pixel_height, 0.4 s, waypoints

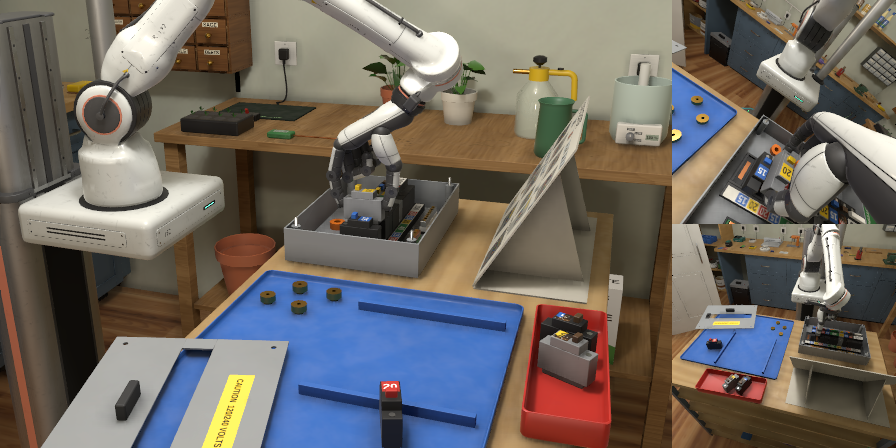R 47 490 1393, 2 100 -5, -94 3 34, 45, tips 22 22 177, 21 112 178, 9 64 89, -14 61 79, -31 59 72. Base. Camera 599, -1 36 93, 100 2 0

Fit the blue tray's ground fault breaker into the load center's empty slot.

R363200105503500497485t502534493i503465493m500499500r500500500l501499501 B500500500
